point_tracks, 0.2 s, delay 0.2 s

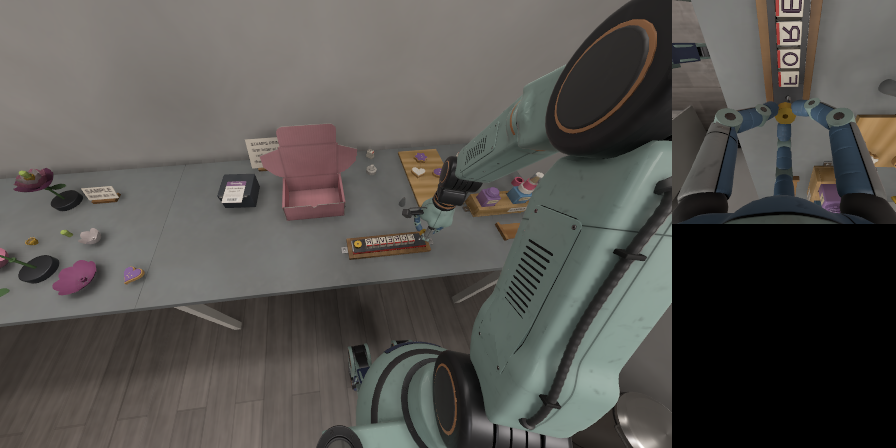R 282 25 712, 1 54 84, 40 -77 49, 18, tips 0 -16 146, 16 9 146, -15 9 146. Base. Head -6 57. Camera 700, 0 -54 -84
0: (438.2, 208.5, 0.611)
1: (422.6, 235.8, 0.702)
2: (425.1, 226.3, 0.721)
3: (0.000, -0.016, 0.146)
4: (0.016, 0.009, 0.146)
5: (-0.015, 0.009, 0.146)
base: (0.000, 0.000, 0.000)
head: (-0.098, 1.002)

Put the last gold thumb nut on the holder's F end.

0: (436.5, 211.0, 0.626)
1: (421.9, 235.7, 0.721)
2: (423.5, 229.9, 0.732)
3: (0.000, -0.005, 0.141)
4: (0.004, 0.002, 0.139)
5: (-0.001, 0.001, 0.139)
